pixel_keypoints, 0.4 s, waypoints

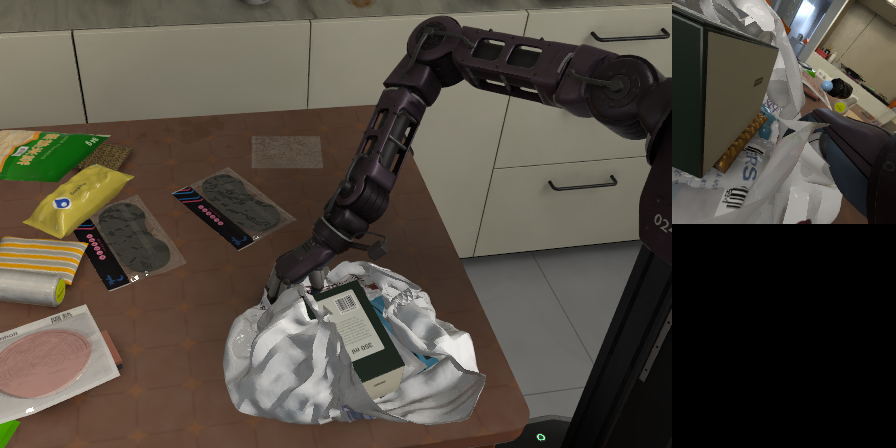R -61 132 1257, -10 87 48, -90 12 -41, 22, tips 13 21 105, 18 55 106, 4 55 106, -11 56 102, -24 58 92. Base. Camera 1720, 6 -75 -65

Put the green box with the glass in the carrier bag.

R466530502474626503446634502t499495500r500500500l501500500 B500500501
